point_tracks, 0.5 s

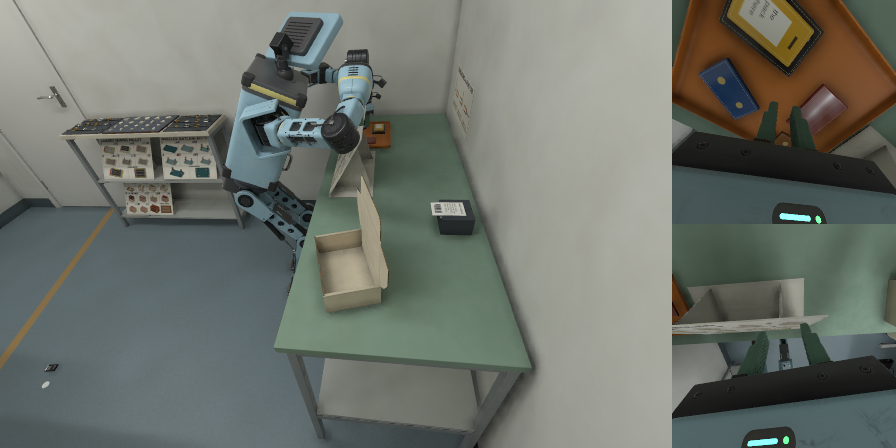R 93 -403 1218, 8 76 65, 3 64 -76, 45. L 171 -565 1780, 9 76 64, 30 59 -75, 18. Base. Camera 802, -8 -76 -64
0: (358.0, 86.4, 1.141)
1: (358.3, 115.4, 1.243)
2: (359.8, 122.0, 1.194)
10: (364.8, 101.5, 1.704)
11: (366.6, 124.2, 1.766)
12: (364.1, 121.7, 1.795)
base: (0.000, 0.000, 0.000)

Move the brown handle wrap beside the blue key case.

0: (357.9, 86.4, 1.141)
1: (358.3, 115.4, 1.243)
2: (359.8, 122.0, 1.194)
10: (353.5, 106.2, 1.669)
11: (356.5, 128.7, 1.735)
12: (352.6, 127.1, 1.756)
